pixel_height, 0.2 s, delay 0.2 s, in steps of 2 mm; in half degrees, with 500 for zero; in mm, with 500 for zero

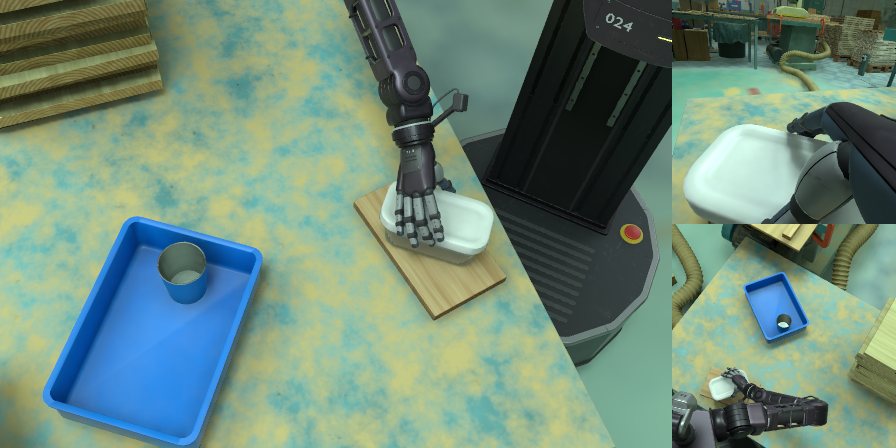R 222 1084 662, 53 77 -34, -33 -18 -93, 81, tips 9 -11 102, 18 95 102, 2 97 105, -13 114 89, -32 105 70. Camera 1719, 4 86 51, 100 -5 0

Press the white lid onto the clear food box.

R444213317501500500498t500508502i500499501m501494502r500500500l500500500
